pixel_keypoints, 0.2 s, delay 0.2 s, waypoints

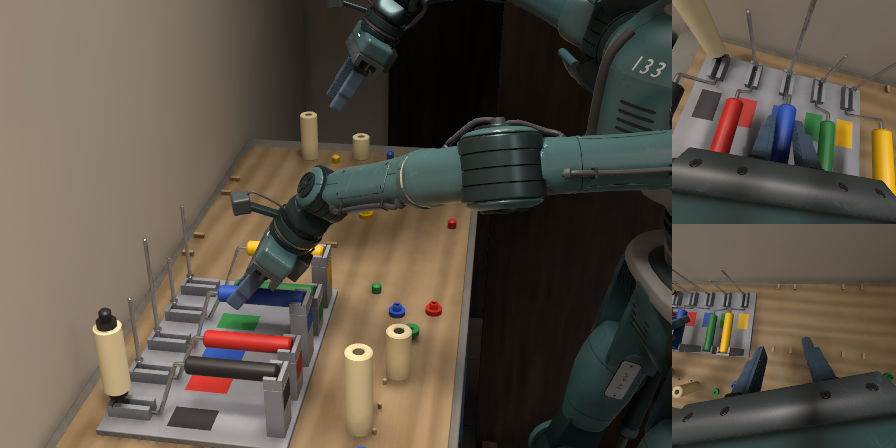R 1 -207 1476, -52 77 36, -10 -48 87, 48. L -134 97 1264, -59 65 48, 17 -48 86, 23. Base. Camera 807, -2 -88 -48

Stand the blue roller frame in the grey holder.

R539218500 L452521501410585508398622494 B500500500
